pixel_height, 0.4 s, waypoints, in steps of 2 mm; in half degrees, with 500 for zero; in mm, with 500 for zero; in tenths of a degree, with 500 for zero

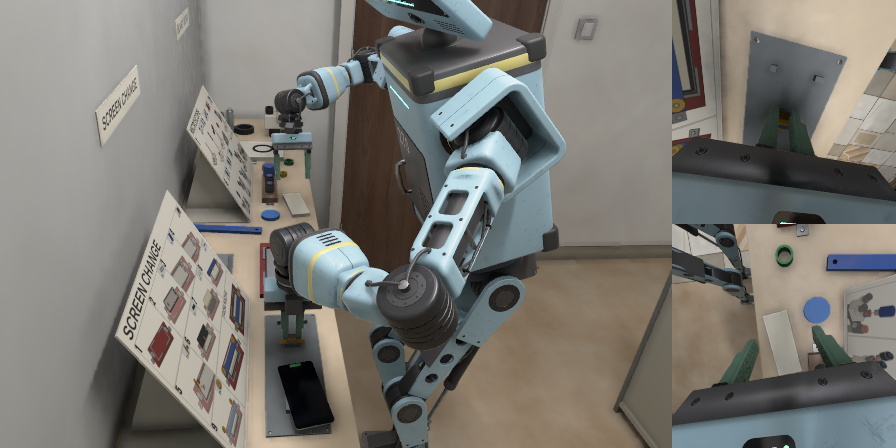R -90 634 1454, 8 94 -34, -97 -1 -25, 76. L -49 722 863, 0 100 0, 99 0 12, 15. Base. Camera 1518, 3 48 88, 100 -6 0

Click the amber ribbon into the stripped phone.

R292174442 L290318410500500500497 B500500500
